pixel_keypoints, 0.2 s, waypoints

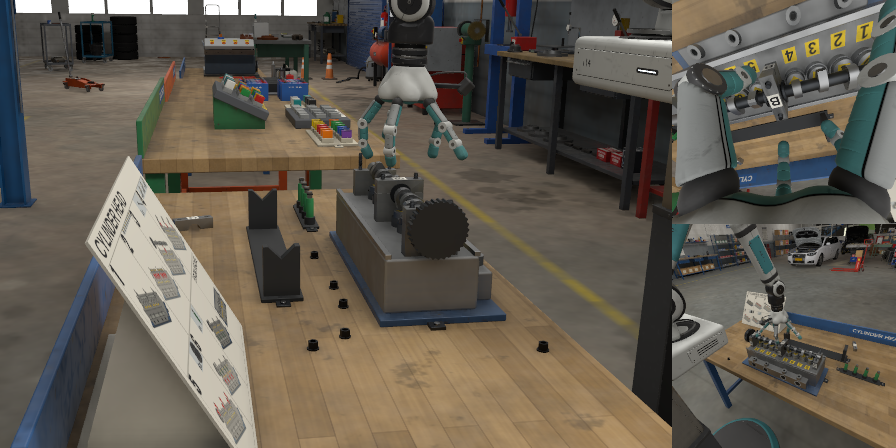R 118 -124 1380, -4 97 26, -87 10 -48, 105, tips 0 -60 146, 113 -36 129, 36 49 147, -36 49 147, -112 -36 130. Base. Camera 466, 1 -96 -26

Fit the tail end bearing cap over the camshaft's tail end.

R571287500596390500537394500t500499500i500500500m500500500r500500500l501500500 B519491500
